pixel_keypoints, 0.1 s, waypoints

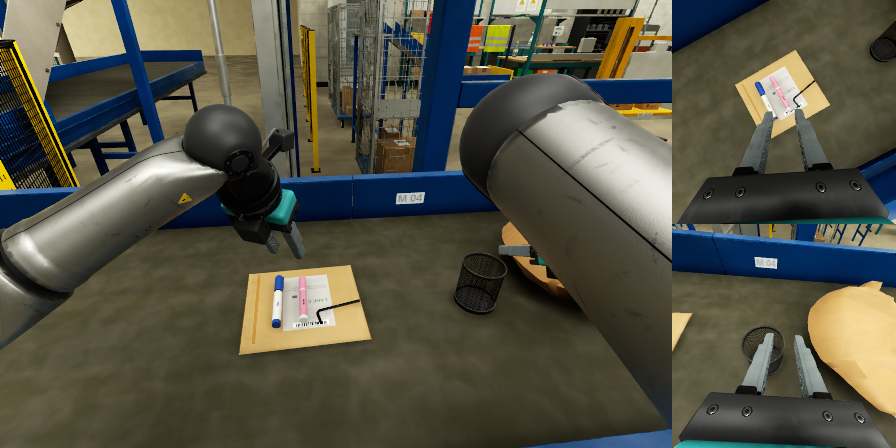R 329 47 603, -5 6 100, 100 -3 5, 30. L -77 37 504, 12 49 86, 96 17 -23, 31. Camera 504, 0 -85 -52

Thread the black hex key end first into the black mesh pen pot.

R726538499664537499690535499 L441525663484573620460558636
